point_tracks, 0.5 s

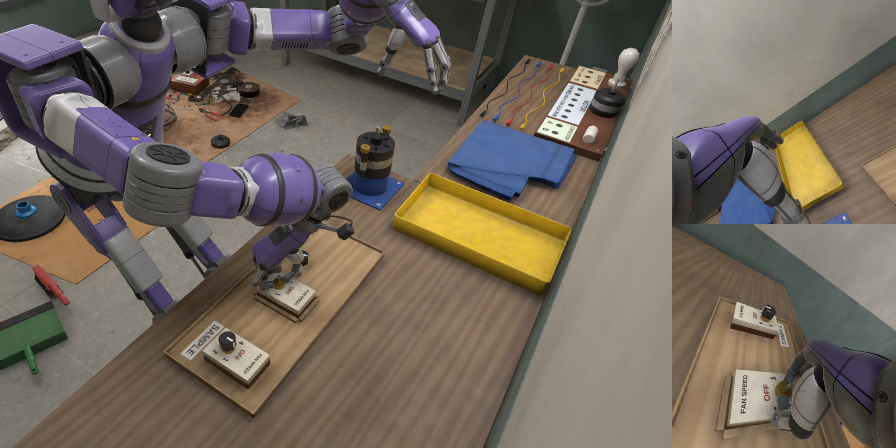R -111 117 940, -5 74 68, -89 27 -36, 8, tips 17 30 106, 18 63 108, 7 44 64, -10 41 57. L 140 -281 941, -5 74 67, -86 -38 35, 96, tips 15 12 123, 21 -106 124, 4 -106 125, -13 -107 122. Base. Camera 761, 5 -74 -67
0: (274.9, 239.2, 0.859)
1: (283.9, 281.4, 0.945)
2: (270.4, 286.0, 0.935)
3: (0.017, 0.030, 0.106)
4: (0.018, 0.063, 0.108)
5: (0.007, 0.044, 0.064)
6: (-0.010, 0.041, 0.057)
10: (418.0, 13.5, 0.861)
11: (381.0, 69.3, 0.962)
12: (435.6, 85.8, 0.921)
13: (0.015, 0.012, 0.123)
14: (0.021, -0.106, 0.124)
15: (0.004, -0.106, 0.125)
16: (-0.013, -0.107, 0.122)
base: (0.000, 0.000, 0.000)

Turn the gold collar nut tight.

0: (276.9, 239.8, 0.859)
1: (282.7, 286.5, 0.936)
2: (274.6, 281.6, 0.944)
3: (0.021, 0.052, 0.095)
4: (0.022, 0.042, 0.095)
5: (0.007, 0.045, 0.063)
6: (-0.010, 0.043, 0.056)
10: (418.1, 13.6, 0.861)
11: (381.0, 69.4, 0.962)
12: (435.6, 85.9, 0.921)
